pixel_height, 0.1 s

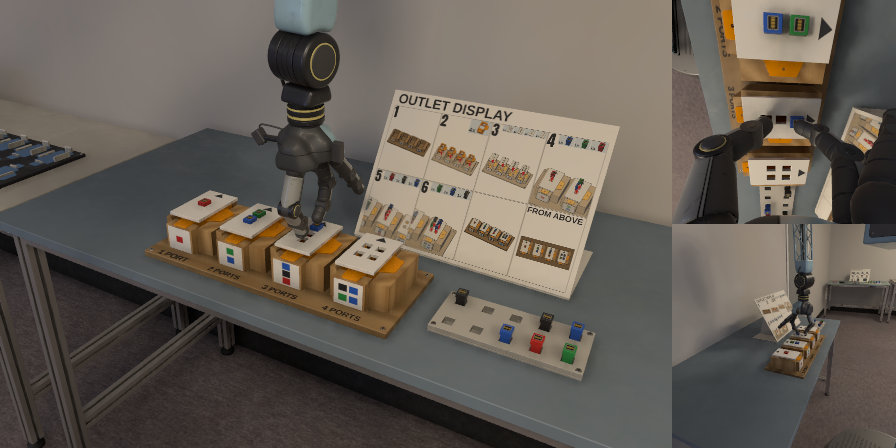R -39 470 936, 2 100 4, 49 -5 87, 28, tips 0 -27 176, 30 124 157, 0 24 176, -30 124 157. Camera 577, 1 46 89, 100 -1 0

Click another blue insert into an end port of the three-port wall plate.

R309223098500500500502t500500500i500500500m500501501r500500500
